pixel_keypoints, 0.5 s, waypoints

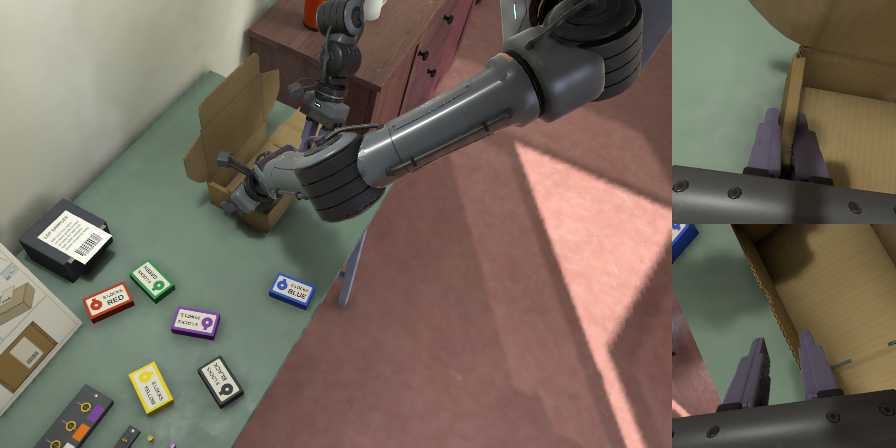R -53 -161 1265, -30 86 42, -70 -50 52, 30. L -227 -45 1239, -58 24 78, 48 -67 56, 12. Base. Camera 1830, 11 -57 -82

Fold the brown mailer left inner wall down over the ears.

R487285490471366492468361484 L427469482403481482400493490 B500500500
